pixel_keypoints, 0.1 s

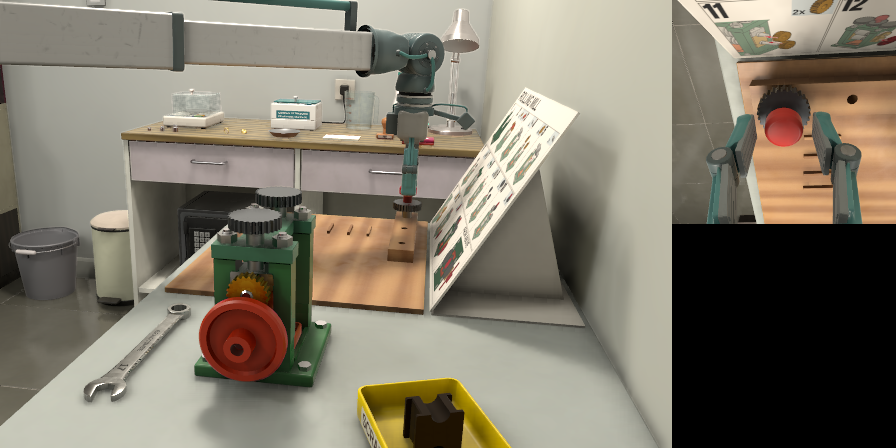R 133 -72 1140, -3 96 28, -15 27 -95, 47. Base. Camera 336, 3 -96 -28

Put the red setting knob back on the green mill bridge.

R576346502
